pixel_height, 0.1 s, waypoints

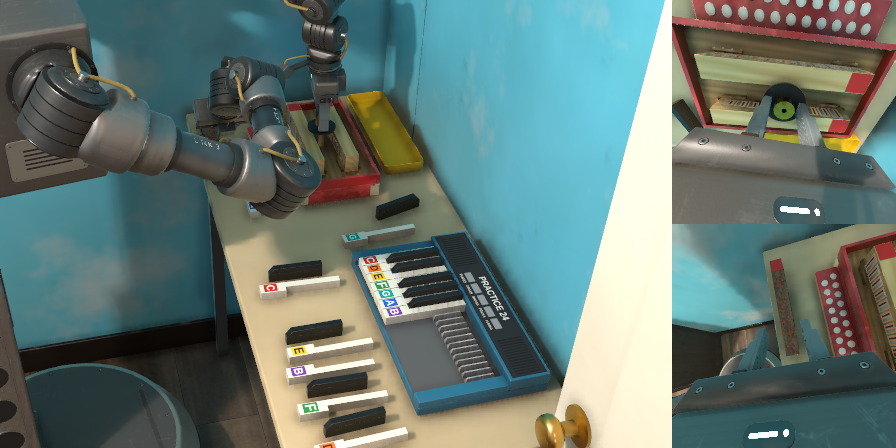R -198 1093 1672, -17 76 62, 96 0 27, 46. L 10 1118 1746, 0 100 0, -14 0 99, 36. Base. Camera 1223, 2 62 78, 100 -4 0

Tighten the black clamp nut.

R218125131500501500500 L321118105500455500500 B500500500
